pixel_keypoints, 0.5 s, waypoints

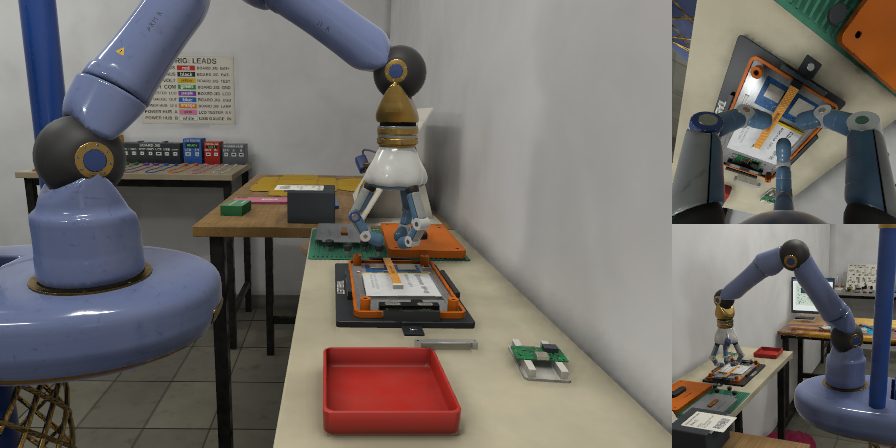R 88 31 749, -1 98 22, 100 0 2, 30, tips 0 -23 133, 20 11 132, -20 11 132. Base. Camera 1047, 1 -98 -22

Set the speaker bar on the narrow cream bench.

R560408499531525498583525499t500475513i522513514m478513514 B500500500
